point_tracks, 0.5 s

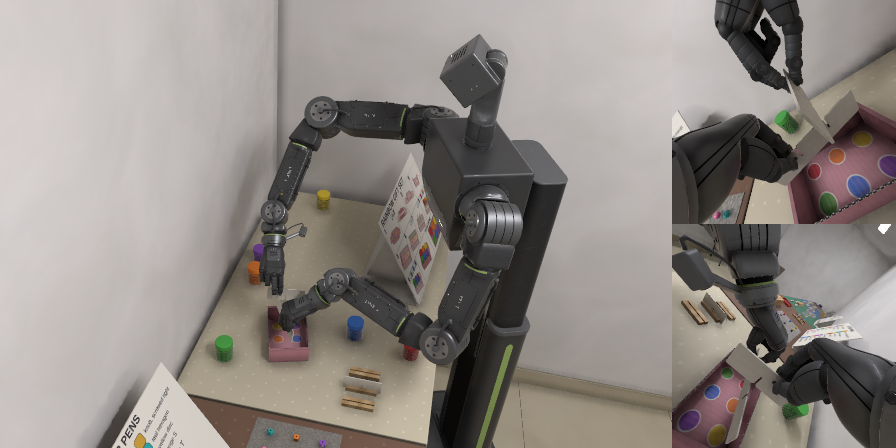R -154 174 1741, -6 90 44, 5 44 -90, 0, tips 13 36 104, 20 44 105, 5 43 104, -9 36 47, -18 35 43. L -122 267 1728, -23 80 55, 96 9 28, 0, tips 16 -34 104, 21 -43 106, 5 -41 104, -8 -36 47, -18 -35 43. Base. Camera 1335, 6 -81 -59
0: (277.0, 249.1, 1.689)
1: (276.4, 287.4, 1.750)
2: (276.1, 291.4, 1.732)
3: (0.013, 0.036, 0.104)
4: (0.020, 0.044, 0.105)
5: (0.005, 0.043, 0.104)
6: (-0.009, 0.036, 0.047)
7: (-0.018, 0.035, 0.043)
10: (297.4, 291.2, 1.662)
11: (291.9, 325.8, 1.730)
12: (284.4, 325.5, 1.725)
13: (0.016, -0.034, 0.104)
14: (0.021, -0.043, 0.106)
15: (0.005, -0.041, 0.104)
16: (-0.008, -0.036, 0.047)
17: (-0.018, -0.035, 0.043)
base: (0.000, 0.000, 0.000)

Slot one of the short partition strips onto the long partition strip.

0: (277.1, 249.5, 1.689)
1: (276.4, 287.7, 1.750)
2: (276.2, 291.8, 1.733)
3: (0.020, 0.073, 0.077)
4: (0.014, 0.023, 0.093)
5: (0.003, 0.021, 0.087)
6: (-0.009, 0.035, 0.047)
7: (-0.018, 0.035, 0.042)
10: (291.4, 295.1, 1.660)
11: (291.0, 328.6, 1.734)
12: (283.4, 327.7, 1.732)
13: (0.023, -0.074, 0.074)
14: (0.012, -0.018, 0.091)
15: (0.004, -0.024, 0.092)
16: (-0.008, -0.035, 0.047)
